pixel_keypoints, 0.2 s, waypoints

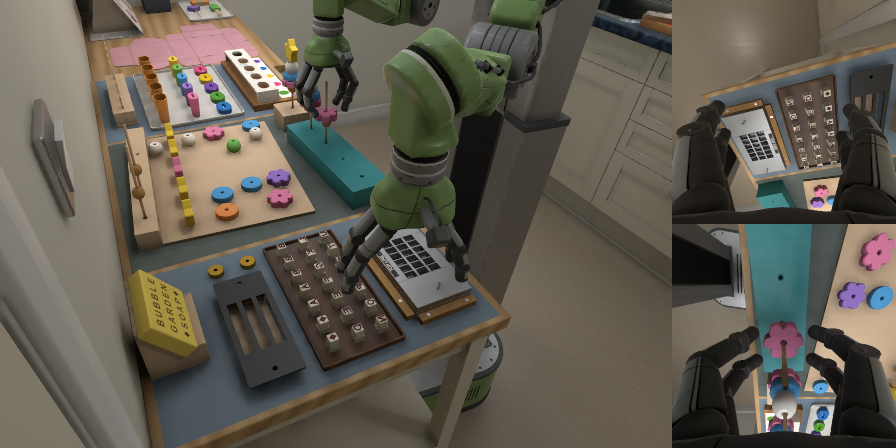R -21 -254 1002, -4 78 62, -87 28 -41, 54, tips 19 -35 146, 18 35 146, -18 35 146, -18 -35 146. L 86 58 607, -2 77 64, -99 8 -13, 126, tips 18 74 147, 18 -74 147, -18 -74 147, -18 74 147. Base. Camera 576, 2 -77 -64

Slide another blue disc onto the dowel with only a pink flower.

R492204473506290475472298471t500500500i500500500m500500500r500499500 L576453500 B500500500
